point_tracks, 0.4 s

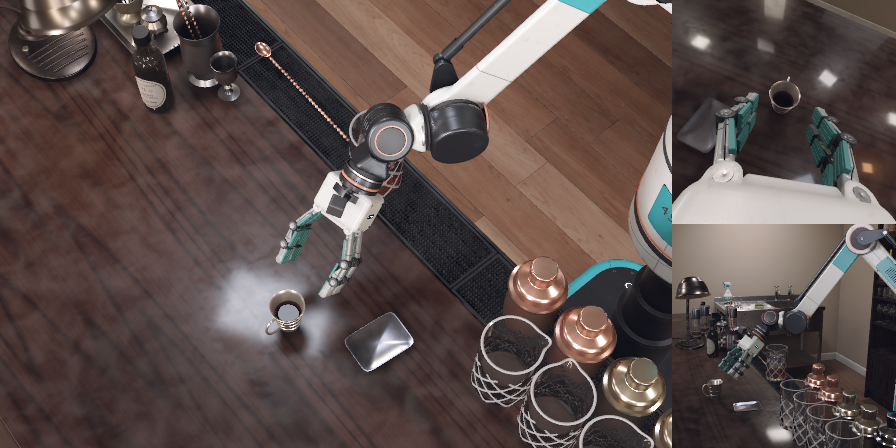R -39 70 1555, -45 82 35, -75 -56 34, 78. Camera 2531, -2 -50 -87
0: (345.2, 204.7, 1.513)
1: (333.6, 286.3, 1.538)
2: (287.1, 250.0, 1.572)

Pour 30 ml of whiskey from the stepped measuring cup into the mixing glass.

0: (335.6, 226.9, 1.528)
1: (324.2, 307.3, 1.553)
2: (278.3, 270.9, 1.586)
